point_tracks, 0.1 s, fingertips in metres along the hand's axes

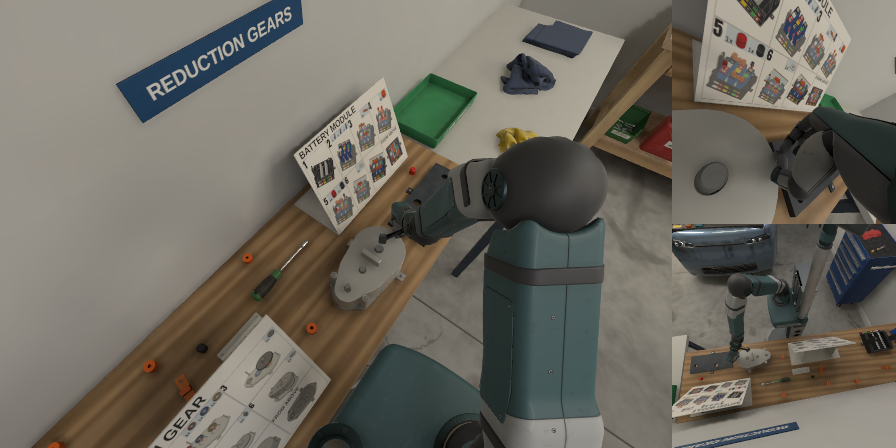R 173 13 885, 0 50 87, -4 -87 50, 0, tips 16 35 107, 19 55 108, 7 44 72. Base. Head 38 59. Camera 841, 0 -51 -86
0: (402.2, 204.8, 0.781)
1: (394.6, 230.3, 0.880)
2: (393.7, 224.3, 0.890)
3 thumb: (0.016, 0.035, 0.107)
4 index: (0.019, 0.055, 0.108)
5 middle: (0.007, 0.044, 0.072)
base: (0.000, 0.000, 0.000)
head: (0.667, 1.031)

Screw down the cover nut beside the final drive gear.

0: (402.2, 204.9, 0.781)
1: (394.6, 230.4, 0.881)
2: (393.7, 224.4, 0.891)
3 thumb: (0.019, 0.034, 0.106)
4 index: (0.018, 0.057, 0.108)
